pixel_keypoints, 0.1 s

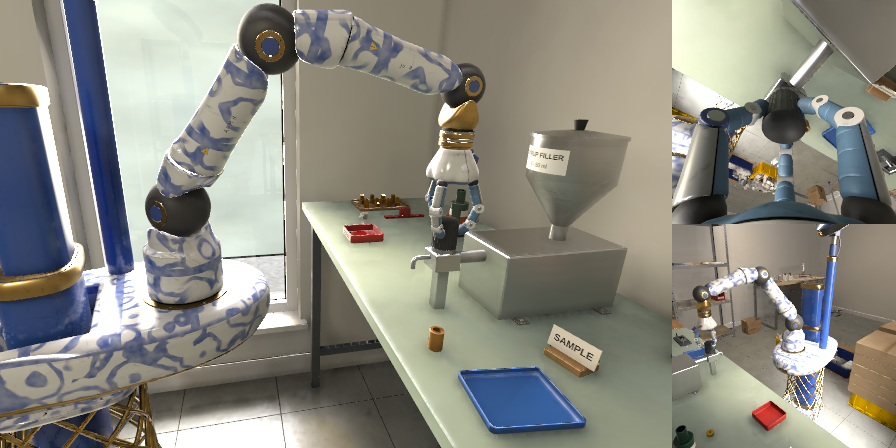R 208 5 744, -3 95 31, 35 30 -89, 39, tips 0 -27 146, 25 12 146, -23 17 146. Base. Camera 396, 2 -95 -30

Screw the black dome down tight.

R615408499604497491612507506t500531483i462485476m533473475 B500500500
